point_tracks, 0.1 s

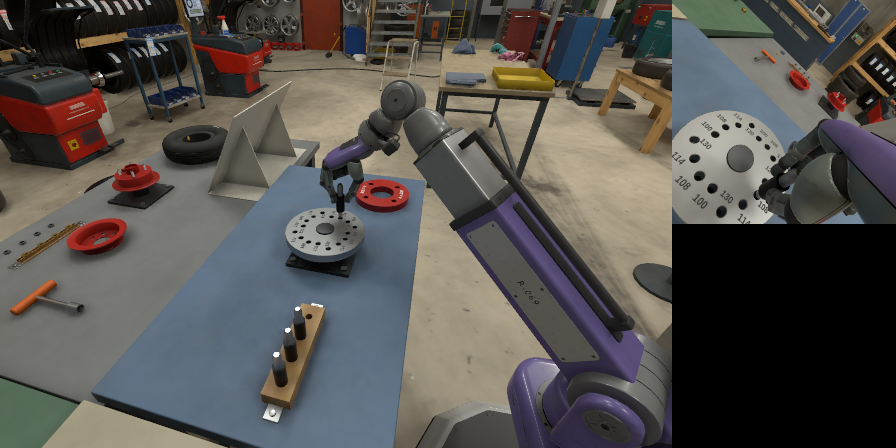R 11 -60 716, 1 81 59, -99 -8 13, 12, tips 16 34 122, 24 61 122, 6 61 122, -8 28 64, -17 31 56. Camera 492, -1 -81 -59
0: (340.0, 142.7, 0.645)
1: (347.2, 195.9, 0.714)
2: (332.7, 194.9, 0.718)
3: (0.016, 0.034, 0.122)
4: (0.024, 0.061, 0.122)
5: (0.006, 0.061, 0.122)
6: (-0.008, 0.028, 0.064)
7: (-0.017, 0.031, 0.056)

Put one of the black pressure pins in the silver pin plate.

0: (339.8, 145.4, 0.649)
1: (344.3, 197.9, 0.718)
2: (335.2, 197.2, 0.721)
3: (0.017, 0.043, 0.119)
4: (0.023, 0.056, 0.121)
5: (0.006, 0.057, 0.121)
6: (-0.008, 0.028, 0.063)
7: (-0.016, 0.031, 0.057)
